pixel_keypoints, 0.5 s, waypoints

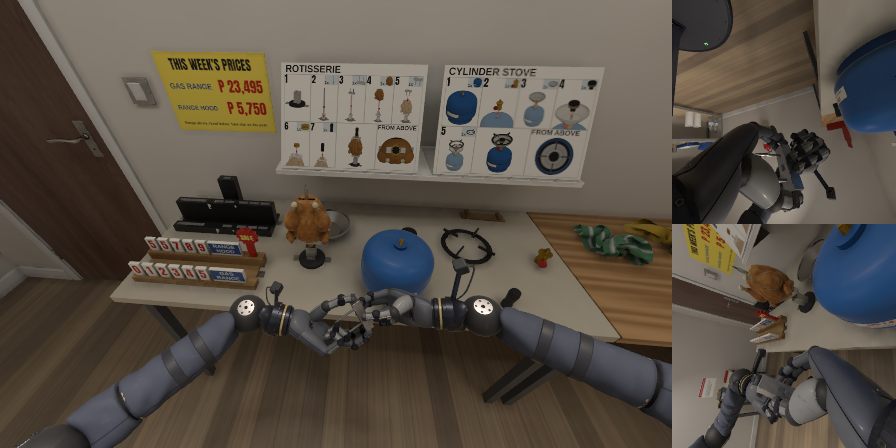R 58 180 525, -94 20 -28, -31 -16 94, 17, tips 15 31 124, 24 62 126, 6 63 125, -10 40 61, -21 39 55. L 45 185 525, 90 -41 -17, -44 -86 -27, 67, tips 15 -7 124, 24 -88 125, 6 -89 125, -10 -43 56, -22 -42 51. Base. Head -10 41. Camera 669, 0 -76 -65

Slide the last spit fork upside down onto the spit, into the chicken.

R577606500529634513524626487t501516494i498489497m500492497r500501496l500501497 L470662500511607499530659502t500502500i500498500m500498500r500501499l501500500 B500500500 E500500
